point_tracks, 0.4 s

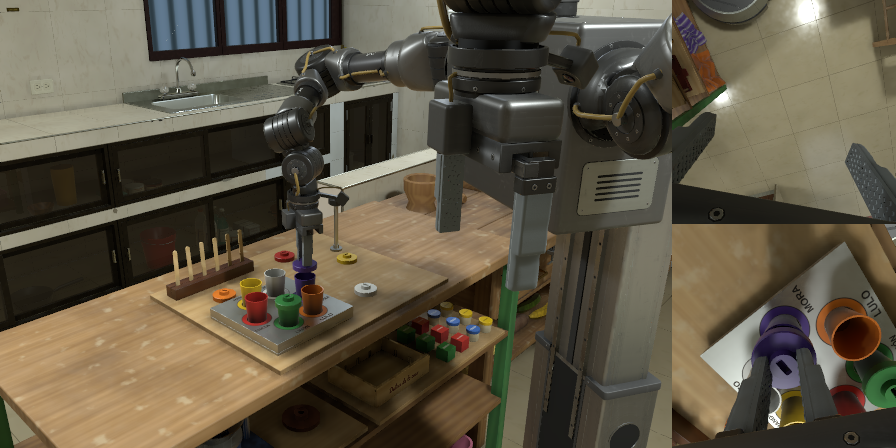R -69 74 1371, 0 94 35, 37 32 -87, 22. L 116 15 498, 0 94 35, 27 33 -90, 110. Base. Camera 677, 0 -94 -35
0: (302.8, 204.8, 1.329)
1: (300.5, 253.0, 1.389)
2: (306.9, 260.2, 1.352)
10: (493.2, 88.8, 0.456)
11: (525.0, 274.6, 0.439)
12: (445.0, 215.1, 0.556)
base: (0.000, 0.000, 0.000)

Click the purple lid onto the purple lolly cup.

0: (303.2, 213.5, 1.336)
1: (301.7, 262.0, 1.392)
2: (306.6, 267.7, 1.364)
10: (493.0, 89.1, 0.456)
11: (524.9, 275.0, 0.439)
12: (444.9, 215.3, 0.556)
